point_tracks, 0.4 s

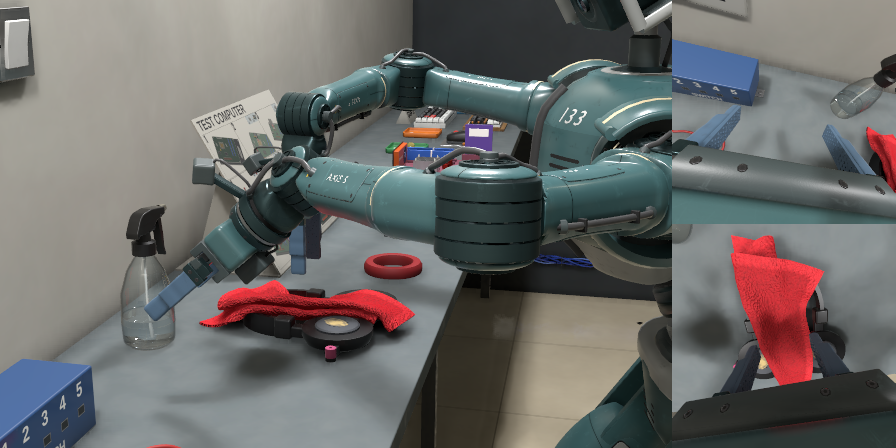R -43 49 1400, 1 97 26, 25 -25 93, 66. L -181 78 1125, -71 60 37, 27 -25 93, 110. Base. Camera 510, -1 -97 -26
0: (303.7, 175.9, 1.369)
1: (296.7, 265.7, 1.360)
2: (313.5, 248.6, 1.440)
10: (249.3, 228.3, 1.081)
11: (201.5, 273.2, 1.186)
12: (154.6, 308.5, 1.065)
base: (0.000, 0.000, 0.000)

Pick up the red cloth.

0: (304.6, 204.3, 1.381)
1: (299.4, 293.7, 1.371)
2: (312.4, 275.0, 1.453)
10: (249.3, 228.3, 1.081)
11: (201.6, 273.1, 1.186)
12: (154.6, 308.4, 1.065)
